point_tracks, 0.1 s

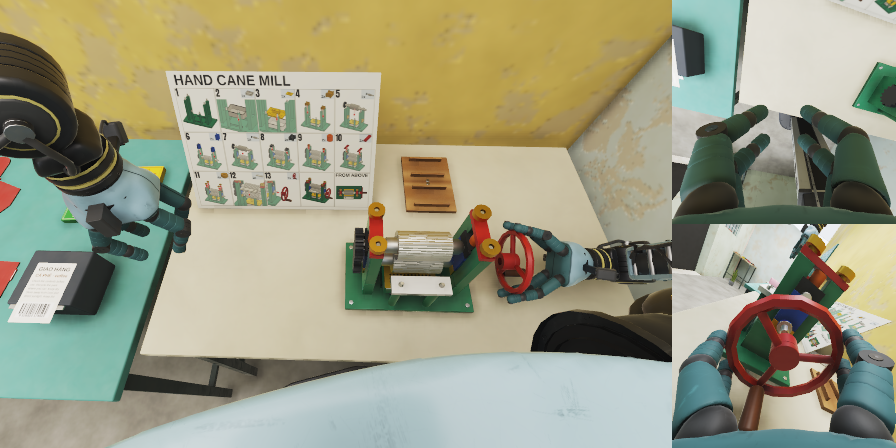R 334 72 599, -100 -2 1, 2 -99 -11, 112, tips 18 -66 130, 19 67 130, -19 68 130, -19 -67 130. L -237 18 423, 0 50 86, 97 -20 12, 32, tips 19 24 131, 19 -24 131, -19 -24 131, -19 24 131. Base. Camera 650, 0 -50 -87
0: (574.9, 262.5, 0.597)
1: (508.1, 294.5, 0.606)
2: (513.9, 226.4, 0.591)
3: (0.018, -0.066, 0.130)
4: (0.019, 0.067, 0.130)
5: (-0.019, 0.068, 0.130)
6: (-0.019, -0.067, 0.130)
10: (100.9, 180.8, 0.319)
11: (178.3, 232.3, 0.426)
12: (137.6, 240.2, 0.419)
13: (0.019, 0.024, 0.131)
14: (0.019, -0.024, 0.131)
15: (-0.019, -0.024, 0.131)
16: (-0.019, 0.024, 0.131)
base: (0.000, 0.000, 0.000)

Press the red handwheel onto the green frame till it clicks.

0: (573.8, 262.4, 0.597)
1: (507.2, 292.2, 0.605)
2: (512.6, 228.6, 0.592)
3: (0.018, -0.052, 0.135)
4: (0.019, 0.045, 0.135)
5: (-0.019, 0.046, 0.136)
6: (-0.019, -0.048, 0.135)
10: (100.8, 180.7, 0.319)
11: (178.4, 232.2, 0.426)
12: (137.4, 240.2, 0.420)
13: (0.019, 0.025, 0.131)
15: (-0.019, -0.023, 0.131)
